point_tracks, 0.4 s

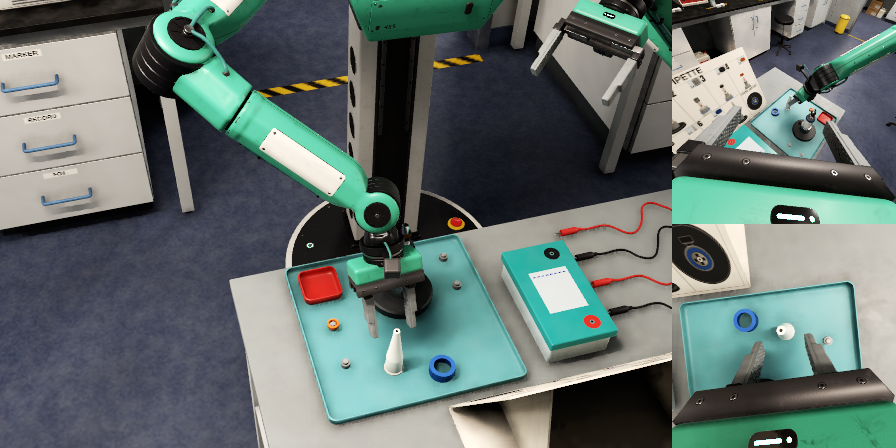R 90 161 1357, 13 91 38, -95 23 -22, 54. L 355 -215 1264, -56 82 -10, -75 -46 48, 110. Camera 1191, 0 -69 -73
0: (382.7, 256.1, 1.311)
1: (412.3, 317.2, 1.365)
2: (369.6, 328.9, 1.349)
10: (613.9, 16.4, 1.277)
11: (534.3, 64.2, 1.295)
12: (611.0, 96.6, 1.233)

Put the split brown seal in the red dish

0: (384.7, 200.3, 1.290)
1: (414.3, 263.5, 1.347)
2: (373.4, 275.6, 1.329)
10: (614.1, 16.3, 1.276)
11: (534.4, 64.1, 1.295)
12: (611.2, 96.5, 1.233)
